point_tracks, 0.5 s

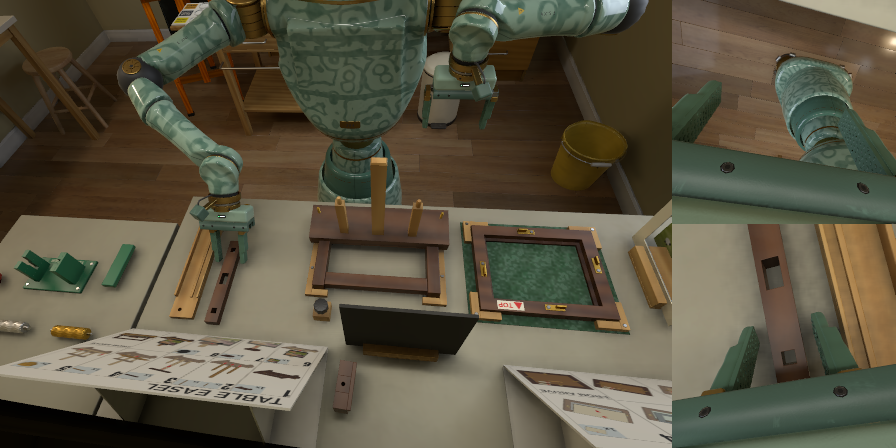R -243 76 850, 0 94 34, -99 -5 14, 50. L 256 -223 797, 7 57 81, -99 -5 13, 110. Base. Camera 1584, -8 -58 -81
0: (224.9, 206.2, 0.809)
1: (244.5, 256.6, 0.845)
2: (215.9, 254.7, 0.854)
10: (464.5, 70.3, 0.699)
11: (422.3, 120.2, 0.805)
12: (483.9, 121.3, 0.789)
base: (0.000, 0.000, 0.000)

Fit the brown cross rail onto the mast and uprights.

0: (225.1, 206.1, 0.809)
1: (237.9, 256.0, 0.847)
2: (222.7, 255.0, 0.852)
10: (464.6, 70.4, 0.699)
11: (422.3, 120.3, 0.805)
12: (483.9, 121.4, 0.789)
